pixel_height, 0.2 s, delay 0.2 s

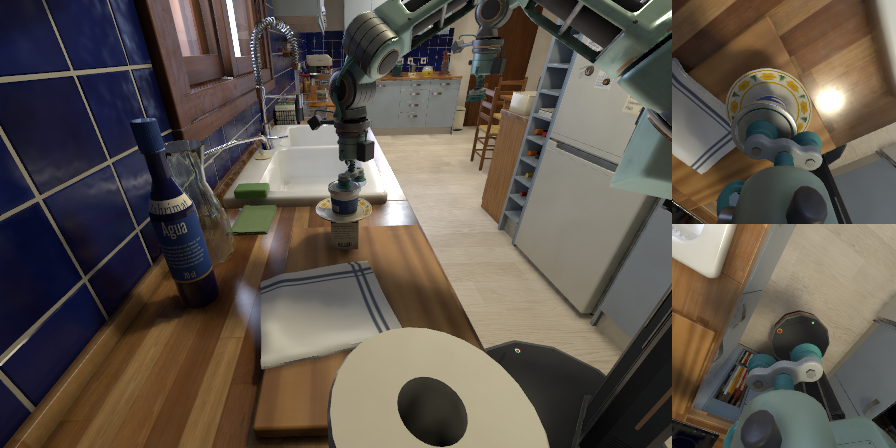R 362 123 841, 0 100 0, 69 0 72, 40. L 28 253 607, -1 100 0, 69 1 72, 40. Camera 410, -1 50 86, 100 2 0

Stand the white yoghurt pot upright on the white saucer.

R475099287 L350181161501500499500
